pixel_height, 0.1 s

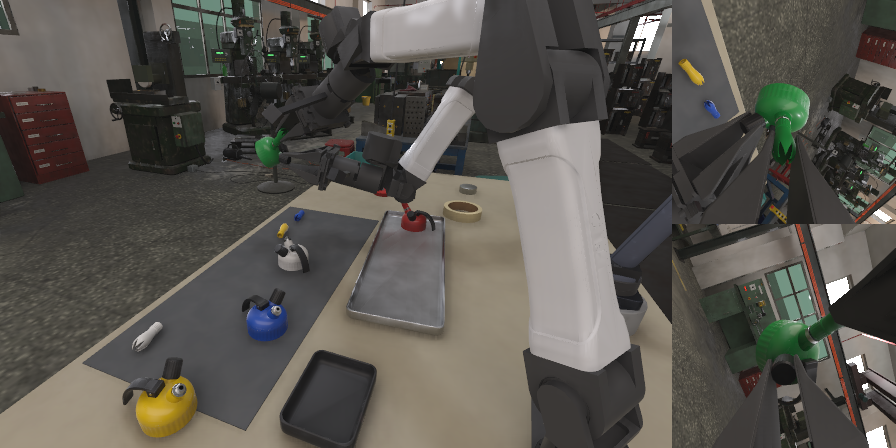R -97 179 682, -96 -22 17, 23 -97 5, 18. L -98 120 650, -54 60 59, -43 -80 42, 17. Camera 363, 0 43 90, 100 -1 0

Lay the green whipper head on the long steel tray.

R286159184500500500490 L282132243497504503519
